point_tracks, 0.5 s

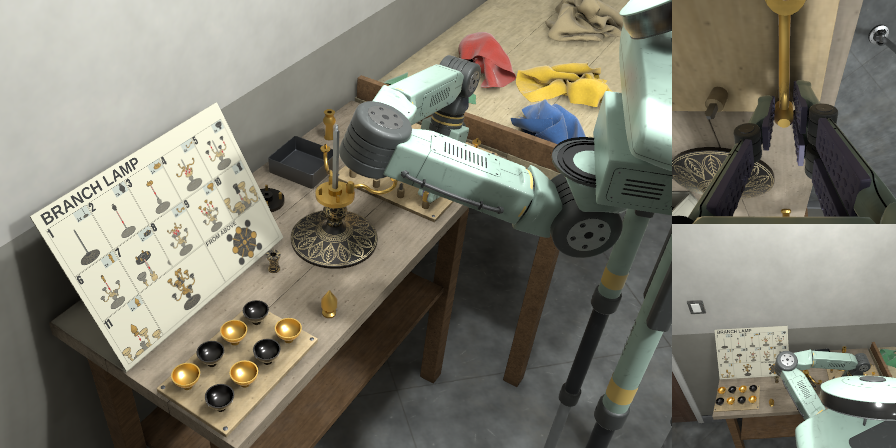R 196 -72 1556, -17 88 45, 82 38 -43, 15. Base. Camera 981, 2 -77 -64
0: (442.0, 135.3, 1.501)
1: (421.3, 185.5, 1.563)
2: (436.0, 191.5, 1.548)
base: (0.000, 0.000, 0.000)

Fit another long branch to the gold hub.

0: (442.7, 129.4, 1.492)
1: (423.9, 180.9, 1.552)
2: (434.8, 185.3, 1.541)
